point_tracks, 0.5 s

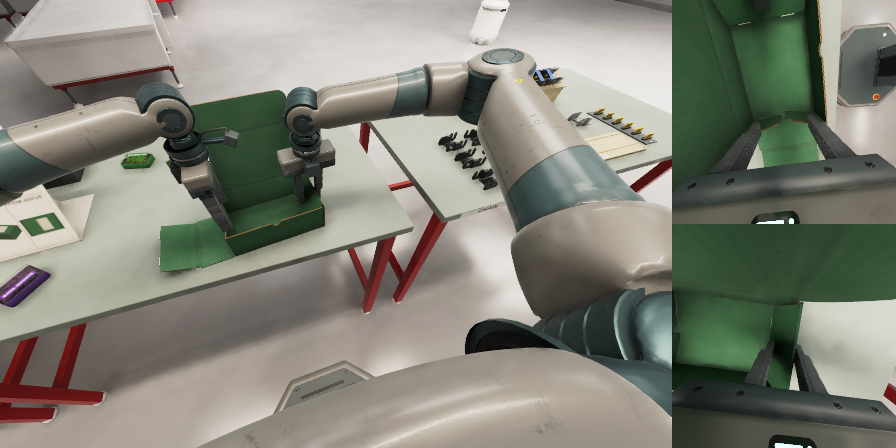R -75 -79 692, -5 54 84, 92 -31 25, 37. L -281 -30 607, 0 61 79, 38 73 -56, 86. Base. Camera 552, 0 -61 -79
0: (306.4, 164.0, 0.591)
1: (299.1, 198.1, 0.685)
2: (317.9, 192.5, 0.699)
10: (201.6, 174.2, 0.512)
11: (225.1, 227.0, 0.577)
12: (219.9, 196.9, 0.637)
base: (0.000, 0.000, 0.000)

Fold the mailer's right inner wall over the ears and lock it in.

0: (307.6, 163.1, 0.593)
1: (305.5, 195.8, 0.691)
2: (314.3, 193.1, 0.697)
10: (203.5, 178.8, 0.521)
11: (226.3, 230.4, 0.586)
12: (221.0, 200.3, 0.646)
